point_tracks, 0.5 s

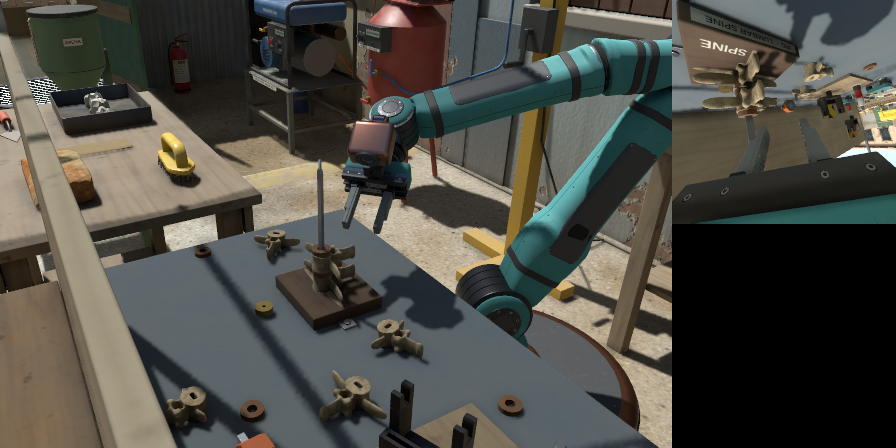R 44 -2 968, -29 80 -52, 95 15 -29, 42. Camera 579, 0 -89 -46
0: (379.5, 166.5, 1.030)
1: (343.6, 218.7, 0.977)
2: (379.7, 224.3, 0.959)

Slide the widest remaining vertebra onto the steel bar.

0: (417.0, 157.6, 0.961)
1: (403.5, 225.7, 0.914)
2: (440.7, 225.4, 0.915)
